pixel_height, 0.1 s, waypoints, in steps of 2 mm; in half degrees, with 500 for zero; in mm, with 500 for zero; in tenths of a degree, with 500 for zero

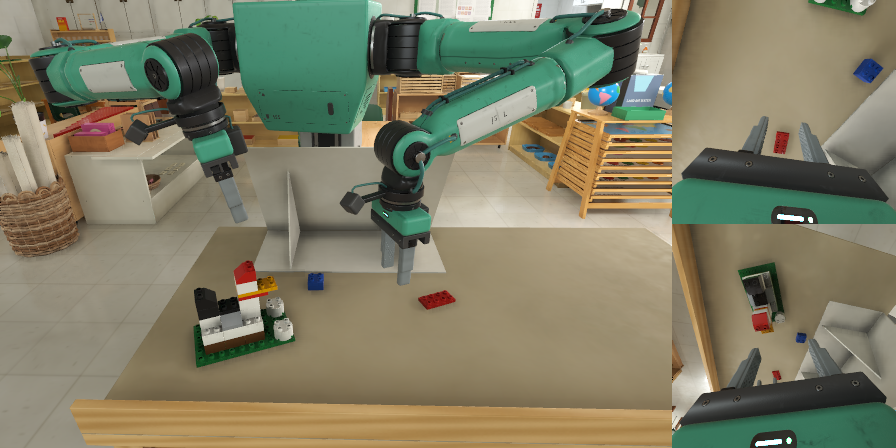R -162 245 563, 20 98 7, -35 0 94, 70. L 96 365 555, 0 100 0, -36 0 93, 46. Base. Camera 1211, -1 45 89, 100 1 0

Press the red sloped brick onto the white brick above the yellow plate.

R233186493500499500500 L394268423501500499500 B500500500
